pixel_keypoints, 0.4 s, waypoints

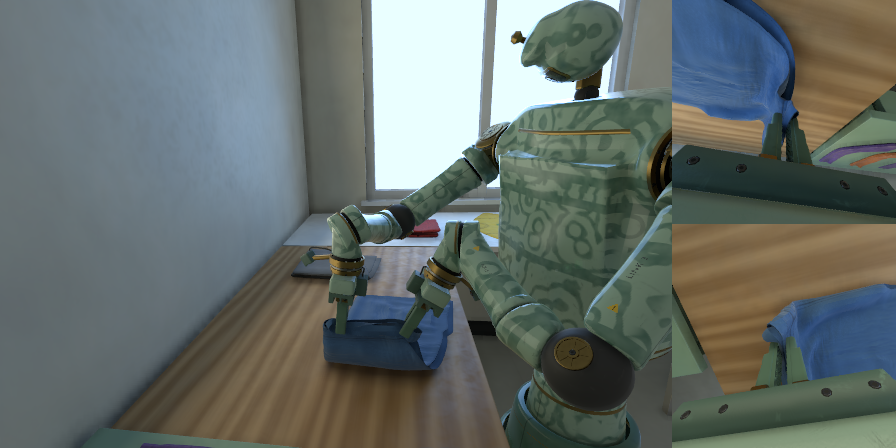R 11 211 777, -7 97 23, 16 -22 96, 8. L 141 210 749, -44 85 27, -18 22 -96, 7. Base. Camera 1298, -5 -96 -26

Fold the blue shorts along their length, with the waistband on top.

R511539524505623522506617514 L603553526570630515569620522 B500500500
